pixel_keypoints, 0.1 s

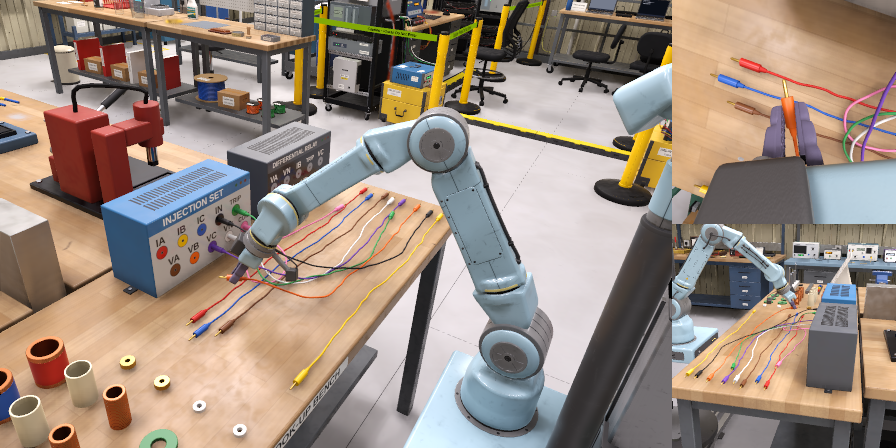R -212 111 1060, -57 71 41, 0 -50 87, 11. Camera 1596, 6 -87 -50

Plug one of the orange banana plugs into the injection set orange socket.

R417512518390569533394561523
